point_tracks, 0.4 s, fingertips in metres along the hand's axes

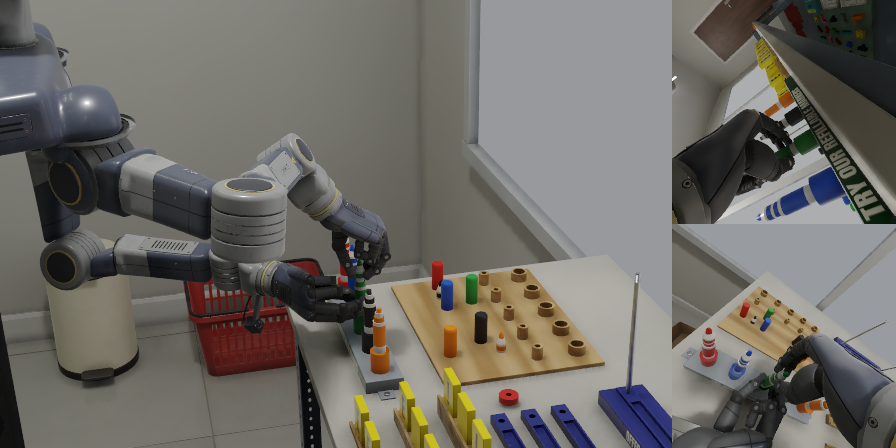R 37 73 1743, 1 88 48, 98 -9 15, 7, tips 15 35 124, 23 56 125, 6 58 125, -10 43 56, -22 42 51. L 36 125 1767, 100 -2 8, -8 -40 91, 12, tips 14 -33 124, 23 -60 125, 7 -61 125, -10 -43 56, -22 -42 51. Base. Camera 905, -4 -91 -41
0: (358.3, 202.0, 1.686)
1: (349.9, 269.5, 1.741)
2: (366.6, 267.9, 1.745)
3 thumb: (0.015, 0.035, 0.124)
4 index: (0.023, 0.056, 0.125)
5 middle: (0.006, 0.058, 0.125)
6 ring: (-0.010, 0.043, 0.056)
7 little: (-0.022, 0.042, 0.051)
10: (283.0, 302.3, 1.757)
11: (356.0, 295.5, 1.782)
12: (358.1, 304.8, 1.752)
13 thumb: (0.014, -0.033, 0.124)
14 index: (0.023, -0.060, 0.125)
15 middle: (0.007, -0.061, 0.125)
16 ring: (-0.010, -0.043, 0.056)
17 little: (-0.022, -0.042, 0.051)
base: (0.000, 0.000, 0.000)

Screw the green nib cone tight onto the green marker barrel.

0: (354.8, 202.1, 1.689)
1: (354.7, 267.0, 1.751)
2: (364.3, 270.6, 1.739)
3 thumb: (0.017, 0.048, 0.120)
4 index: (0.022, 0.049, 0.122)
5 middle: (0.006, 0.051, 0.122)
7 little: (-0.021, 0.042, 0.051)
10: (283.3, 302.0, 1.758)
11: (356.7, 297.0, 1.777)
12: (358.0, 302.8, 1.758)
13 thumb: (0.016, -0.052, 0.118)
14 index: (0.022, -0.050, 0.122)
15 middle: (0.006, -0.051, 0.121)
17 little: (-0.021, -0.041, 0.051)
